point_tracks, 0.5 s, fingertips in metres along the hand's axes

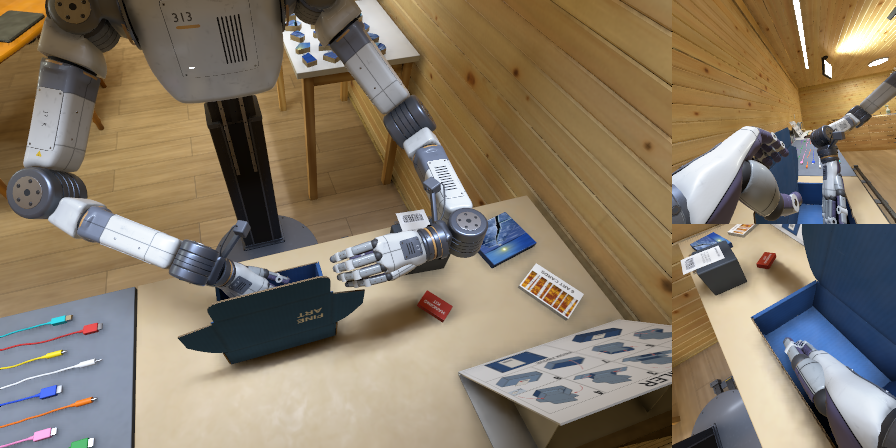R -184 115 907, -5 -9 99, 72 68 10, 30, tips 55 104 74, 27 143 97, 6 154 101, -13 148 94, -40 123 85. L 21 65 710, -82 29 49, 50 -6 87, 52, tips 15 -13 124, 21 -80 125, 4 -80 125, -13 -81 122, -27 -83 109. Base. Camera 1646, 2 -60 -80
0: (248.4, 283.9, 0.788)
1: (249.4, 264.4, 0.905)
2: (265.1, 278.6, 0.910)
3 thumb: (0.055, 0.104, 0.074)
4 index: (0.027, 0.143, 0.097)
5 middle: (0.006, 0.154, 0.101)
6 ring: (-0.013, 0.148, 0.094)
7 little: (-0.040, 0.123, 0.085)
10: (405.2, 240.6, 0.652)
11: (354.9, 255.4, 0.742)
12: (336.6, 260.7, 0.679)
13 thumb: (0.015, -0.013, 0.124)
14 index: (0.021, -0.080, 0.125)
15 middle: (0.004, -0.080, 0.125)
16 ring: (-0.013, -0.081, 0.122)
17 little: (-0.027, -0.083, 0.109)
base: (0.000, 0.000, 0.000)

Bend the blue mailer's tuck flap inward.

0: (249.4, 286.5, 0.794)
1: (249.2, 265.1, 0.909)
2: (264.7, 279.1, 0.916)
4 index: (0.027, 0.143, 0.096)
5 middle: (0.004, 0.154, 0.102)
6 ring: (-0.018, 0.146, 0.097)
10: (430.2, 263.1, 0.637)
11: (364.2, 266.5, 0.705)
12: (357.2, 282.1, 0.637)
17 little: (-0.027, -0.082, 0.109)
